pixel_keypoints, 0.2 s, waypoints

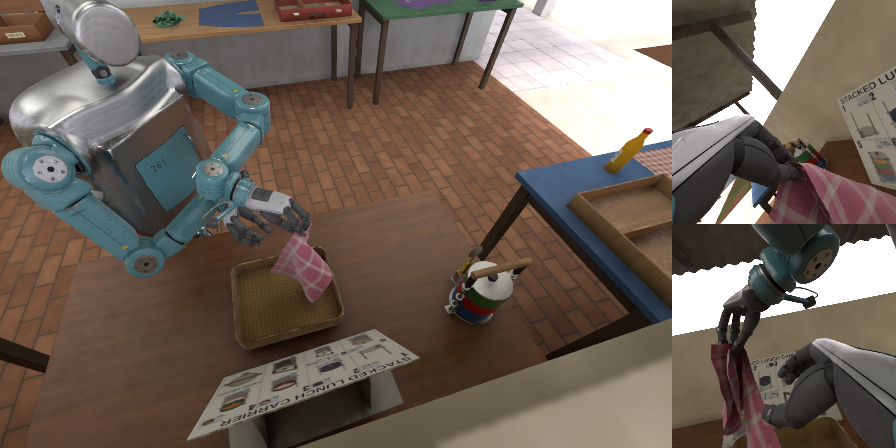R -196 26 793, 84 54 2, -20 35 -91, 44, tips 15 17 124, 21 76 125, 4 77 126. L -84 15 698, 55 62 56, -80 20 57, 0, tips 15 -38 126, 21 -51 126, 4 -51 125. Base. Camera 1664, 1 -62 -79

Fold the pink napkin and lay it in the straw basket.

R388477500430508495421520505t500500500i500500500m500500500 L428456501460509500467507500t504469486i498521490m500509495 B500499500
